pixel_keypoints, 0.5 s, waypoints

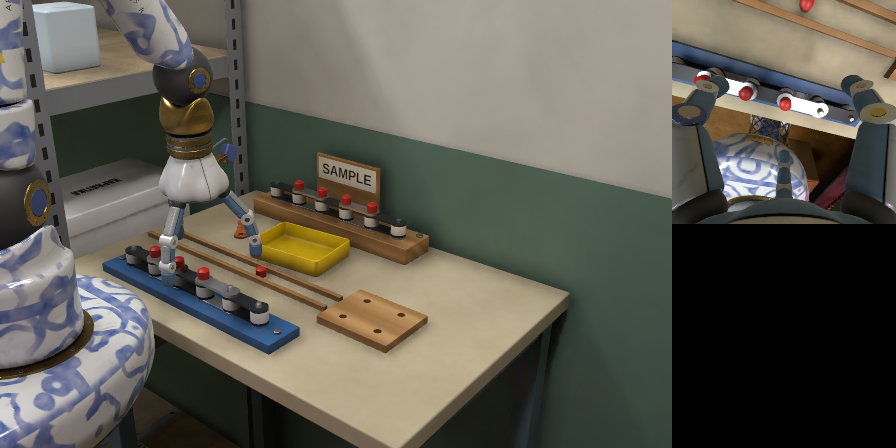R -190 38 1024, 0 89 45, 59 36 -72, 134, tips 0 -73 147, 66 38 147, -66 38 147. Base. Camera 536, 0 -92 -40

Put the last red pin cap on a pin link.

R361408501350502490388551513t500513500i482489500m519489500 B500500500
